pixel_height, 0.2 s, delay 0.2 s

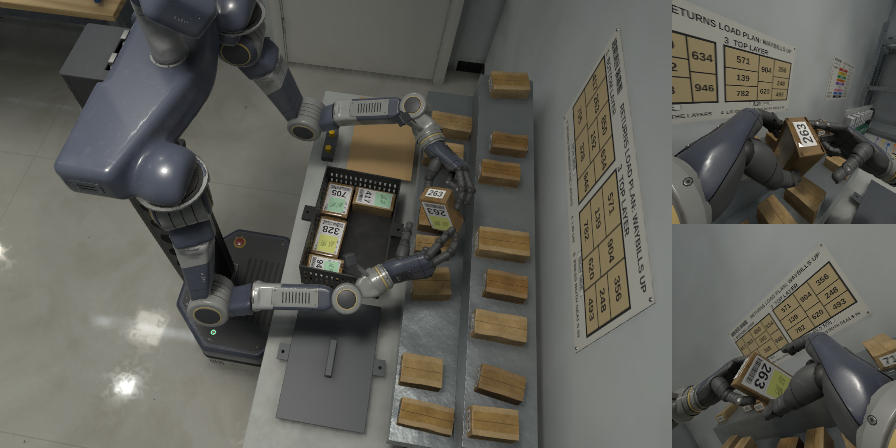R 212 1023 535, 49 4 87, 79 -44 -42, 92, tips 15 -8 124, 23 97 127, 6 102 125, -10 40 66, -21 39 59. L 247 1019 607, -13 55 -83, -79 44 42, 61, tips 14 -8 124, 23 -85 126, 7 -85 125, -10 -43 56, -22 -42 51. Base. Camera 1312, 0 88 47, 100 0 0

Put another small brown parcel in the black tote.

R434222286502500497493t500508500i500499498m500492500r500500500l500500500 L443201294500500500485t501485499i499507500m500507499r500500500l500500500 B500500500
